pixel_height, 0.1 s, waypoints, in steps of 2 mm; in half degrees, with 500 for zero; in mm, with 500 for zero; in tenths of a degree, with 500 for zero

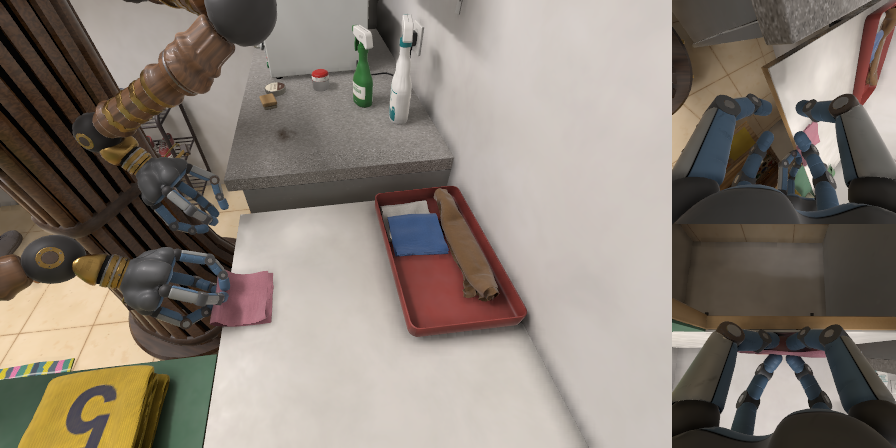R -271 572 334, 79 61 9, 35 -56 75, 21, tips 0 -22 173, 18 0 171, 0 18 171, -17 0 171. L -335 536 536, 64 75 -16, 69 -47 55, 54, tips 0 37 179, 37 0 178, 0 -37 179, -37 0 178. Base. Camera 1419, -4 74 68, 100 5 0

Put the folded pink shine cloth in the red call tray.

R220293424500500497480t500507498i492501497m501492497r507500497 L211214442499500500501t500500499i500500500m500500499r500500500 B500500500
